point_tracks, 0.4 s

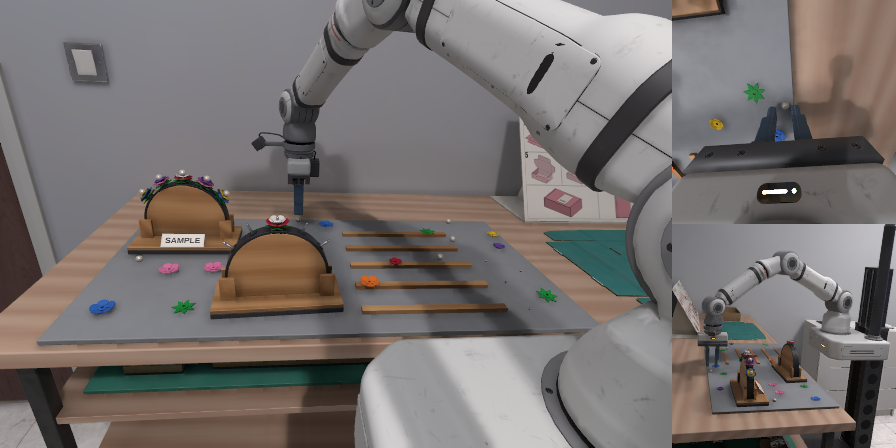R -87 -39 857, -5 91 40, -9 -41 91, 21. Base. Camera 367, 5 -91 -41
0: (298.0, 155.1, 0.809)
1: (297.5, 209.5, 0.839)
2: (297.6, 203.0, 0.876)
base: (0.000, 0.000, 0.000)

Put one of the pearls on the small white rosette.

0: (298.0, 155.7, 0.811)
1: (297.6, 209.9, 0.841)
2: (297.6, 203.3, 0.879)
